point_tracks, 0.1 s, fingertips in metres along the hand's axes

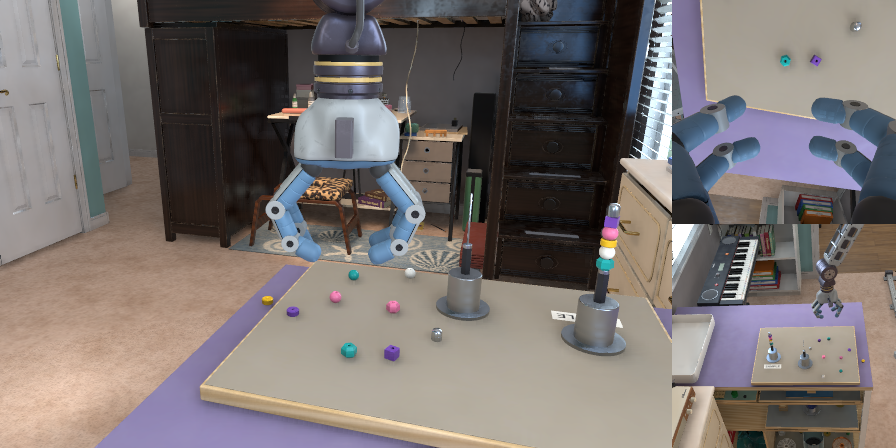R 9 30 515, -1 95 30, 100 3 -7, 53, tips 18 -39 141, 18 29 131, -18 29 131, -18 -29 131. Base. Camera 334, 0 -95 -30
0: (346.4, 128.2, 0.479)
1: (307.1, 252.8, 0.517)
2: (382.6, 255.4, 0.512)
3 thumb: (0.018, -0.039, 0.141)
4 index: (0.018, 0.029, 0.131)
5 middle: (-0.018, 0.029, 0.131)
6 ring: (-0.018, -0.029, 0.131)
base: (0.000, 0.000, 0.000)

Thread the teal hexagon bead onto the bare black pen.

0: (341.0, 160.3, 0.494)
1: (314.0, 275.5, 0.541)
2: (366.6, 285.2, 0.519)
3 thumb: (0.018, -0.030, 0.131)
4 index: (0.018, 0.022, 0.131)
5 middle: (-0.018, 0.022, 0.131)
6 ring: (-0.018, -0.022, 0.131)
